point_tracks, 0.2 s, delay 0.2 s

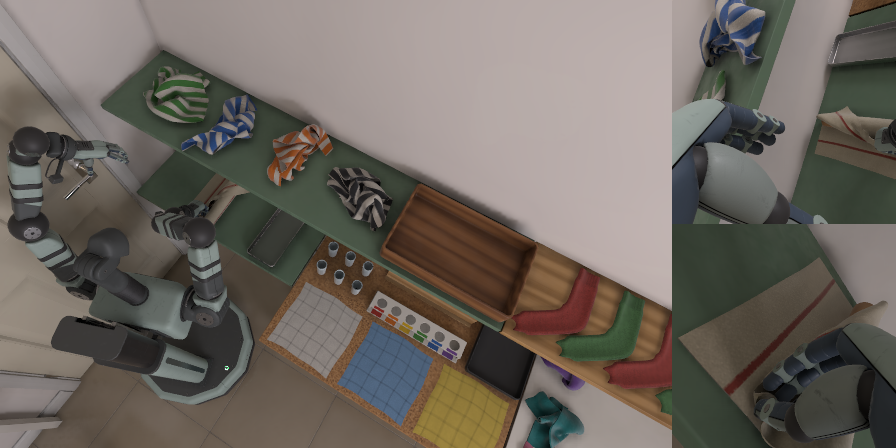R -551 -37 1538, -7 41 91, 38 -83 41, 7, tips 13 31 104, 18 51 106, 3 50 105, -11 50 102. L -656 -166 1105, -9 36 93, -86 43 -25, 81, tips 13 10 103, 18 -89 104, 3 -90 105, -11 -90 102. Base. Camera 1431, 6 -42 -91
0: (189.2, 199.8, 1.429)
1: (195.8, 216.6, 1.533)
2: (199.3, 211.1, 1.544)
3: (0.013, 0.031, 0.104)
4: (0.018, 0.051, 0.106)
5: (0.003, 0.050, 0.105)
6: (-0.011, 0.050, 0.102)
10: (85.8, 142.2, 0.993)
11: (89.1, 172.2, 1.092)
12: (124.6, 158.4, 1.118)
13: (0.013, 0.010, 0.103)
14: (0.018, -0.089, 0.104)
15: (0.003, -0.090, 0.105)
16: (-0.011, -0.090, 0.102)
base: (0.000, 0.000, 0.000)

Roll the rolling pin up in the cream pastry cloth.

0: (189.2, 199.8, 1.429)
1: (194.7, 218.3, 1.529)
2: (200.4, 209.4, 1.547)
3: (0.013, 0.022, 0.104)
4: (0.018, 0.057, 0.106)
5: (0.003, 0.058, 0.105)
6: (-0.011, 0.057, 0.102)
10: (85.8, 142.2, 0.993)
11: (89.2, 172.2, 1.092)
12: (124.6, 158.4, 1.118)
